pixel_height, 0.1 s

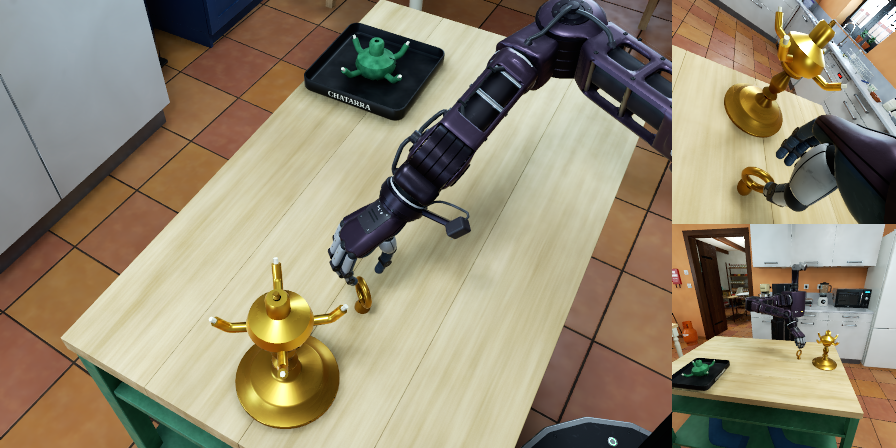R 37 743 524, -1 100 0, -93 0 -37, 28, tips 13 19 104, 18 60 105, 3 60 105, -11 61 102, -23 62 92. Base. Camera 836, 0 77 63, 100 1 0

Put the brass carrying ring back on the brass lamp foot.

R364272089500500500501t500500500i500501500m500500500l500500500 B500500500
